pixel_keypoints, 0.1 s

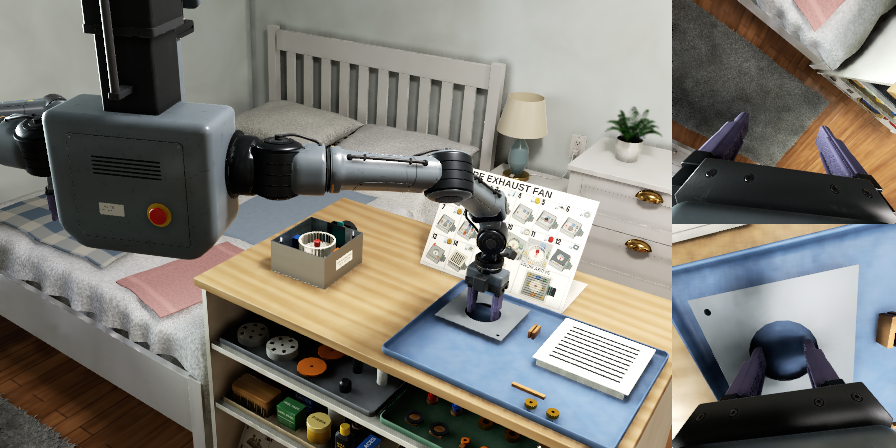R 369 217 1807, -2 90 44, 79 28 -54, 54. L -686 -19 1891, -2 90 44, 98 11 -19, 94. Base. Camera 1004, 2 -90 -44

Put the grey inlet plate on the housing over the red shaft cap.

R650565501627617505663638496 L233425500 B500500500
